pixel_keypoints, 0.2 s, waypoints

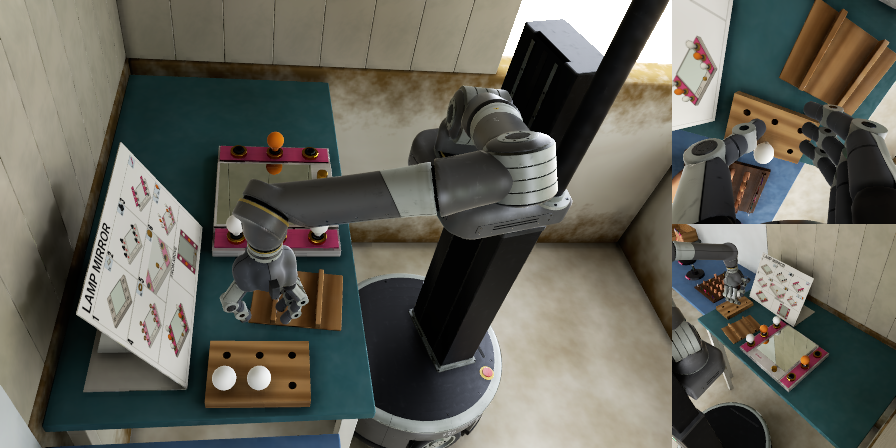R -140 162 1133, -10 67 74, 92 -21 32, 49, tips 0 -37 176, 30 34 178, 0 35 178, -30 35 178. Base. Camera 1923, 11 -67 -73

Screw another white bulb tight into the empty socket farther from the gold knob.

R427595473410661472441641476t500500500i500500500m500500500r500500500 B500500500
